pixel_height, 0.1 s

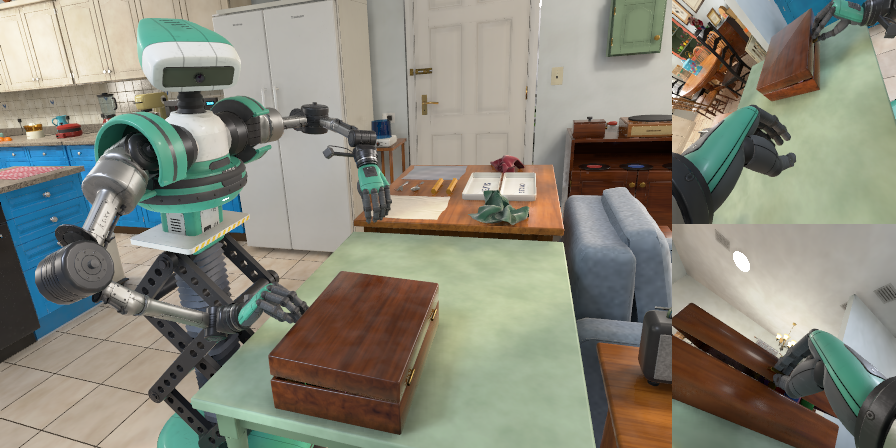R -107 473 854, 89 28 -35, 25 -96 -10, 2, tips 15 35 124, 21 51 126, 4 52 124, -12 51 121, -27 49 109. L 57 395 1220, 0 100 0, -15 0 99, 20, tips 15 -29 125, 21 -65 125, 4 -65 125, -13 -65 122, -27 -67 109. Base. Camera 564, -3 32 95, 100 9 0

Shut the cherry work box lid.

R303313088500500500498t500518494i499491496m500498499r500499500 L368215168500500500501i500500500m500499499r500500500l500500500 B500500500
